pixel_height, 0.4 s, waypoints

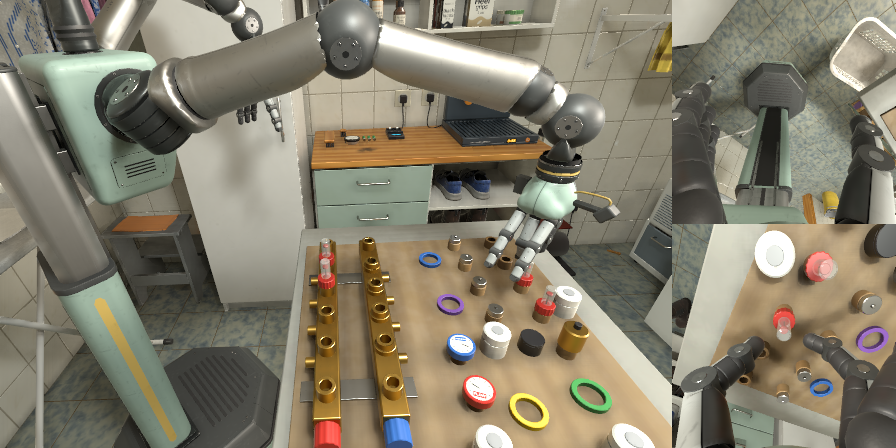R 342 380 505, 1 100 0, -81 1 -59, 37, tips 0 -28 144, 23 102 129, 0 26 147, -23 102 129. L -219 243 970, 0 100 0, 72 0 -70, 126, tips 0 76 145, 23 -74 147, 0 -74 147, -23 -74 147. Base. Camera 482, -2 52 85, 100 4 0

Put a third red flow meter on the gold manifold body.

R530258084500500500484t500508499i500497502m500487497r500498502 L261120239500500500500 B500500500
